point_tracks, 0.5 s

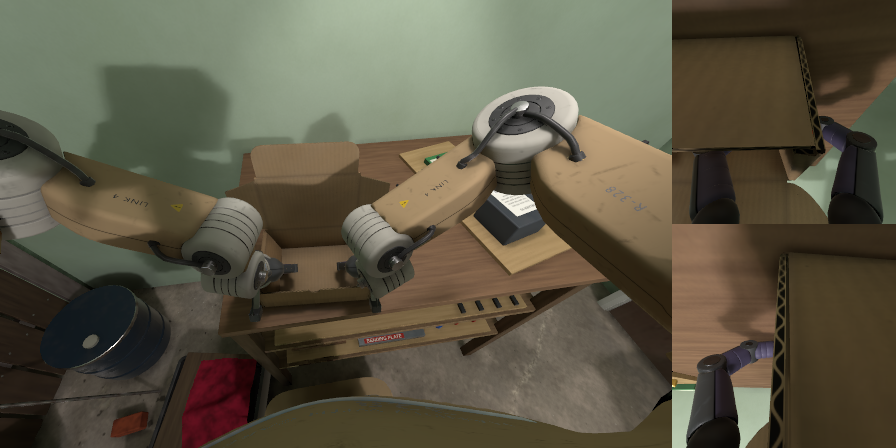R 58 95 614, -6 12 99, -99 8 -7, 6, tips 0 -14 129, 0 9 130. L -149 106 585, -4 17 98, -100 7 -5, 22, tips 0 19 129, 0 -20 129. Base. Head -9 50. Camera 539, 0 -64 -77
0: (368.6, 264.7, 0.495)
1: (364.5, 262.0, 0.615)
2: (353.9, 262.9, 0.614)
3: (0.000, -0.014, 0.129)
4: (0.000, 0.009, 0.130)
10: (256.1, 269.8, 0.467)
11: (260.7, 270.1, 0.584)
12: (279.3, 268.6, 0.586)
13: (0.000, 0.019, 0.129)
14: (0.000, -0.020, 0.129)
base: (0.000, 0.000, 0.000)
head: (-0.149, 0.881)

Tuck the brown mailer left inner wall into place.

0: (368.6, 269.8, 0.504)
1: (363.9, 264.0, 0.624)
2: (354.8, 264.8, 0.622)
3: (0.000, -0.011, 0.129)
4: (0.000, 0.007, 0.129)
10: (254.6, 271.0, 0.467)
11: (262.8, 269.4, 0.585)
12: (274.1, 268.5, 0.586)
13: (0.000, 0.006, 0.123)
14: (0.000, -0.002, 0.121)
head: (-0.146, 0.880)
